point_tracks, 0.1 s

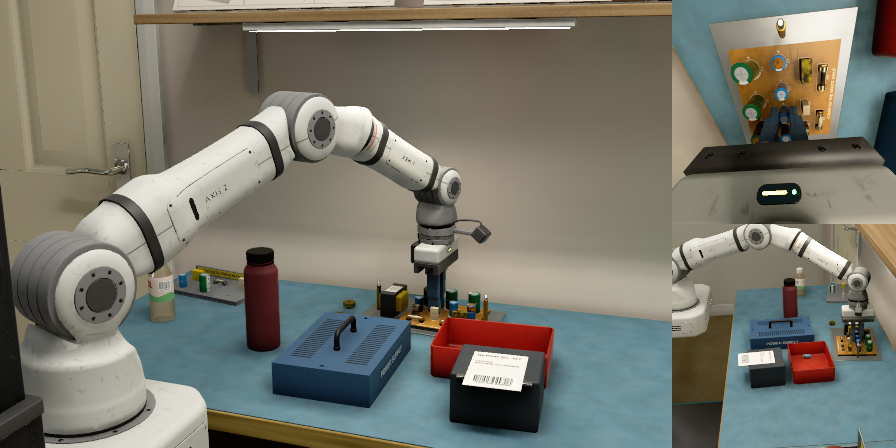R 186 147 1530, 2 97 25, -45 23 -86, 15. Base. Camera 546, -2 -97 -24
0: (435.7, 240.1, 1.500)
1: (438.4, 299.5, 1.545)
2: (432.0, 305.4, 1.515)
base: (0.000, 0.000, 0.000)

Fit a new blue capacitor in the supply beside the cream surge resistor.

0: (435.7, 239.3, 1.499)
1: (439.8, 297.6, 1.550)
2: (430.5, 306.0, 1.507)
